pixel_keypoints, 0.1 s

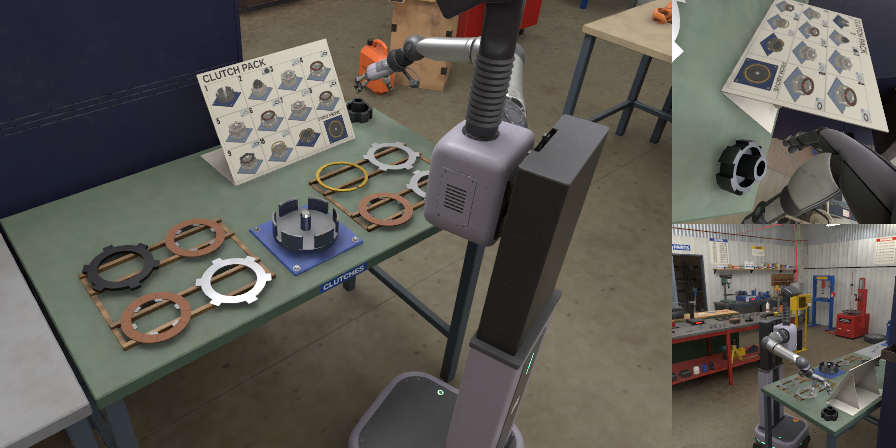R 115 -410 1818, -6 37 93, -100 3 -8, 81, tips 13 -11 103, 20 89 104, 5 90 105, -8 34 55. Base. Camera 928, 2 -78 -62

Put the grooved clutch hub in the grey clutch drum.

R542261499553297499520298499t500500500m500500500r500500500 B521483518
